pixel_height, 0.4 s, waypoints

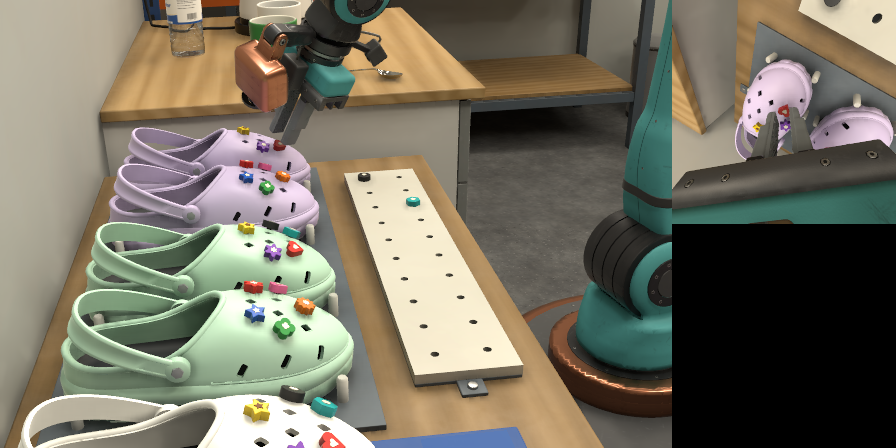R -79 350 1076, -41 89 21, 59 43 -68, 16. Camera 446, -1 41 91, 100 3 0

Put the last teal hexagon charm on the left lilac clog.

R391152077481498460511
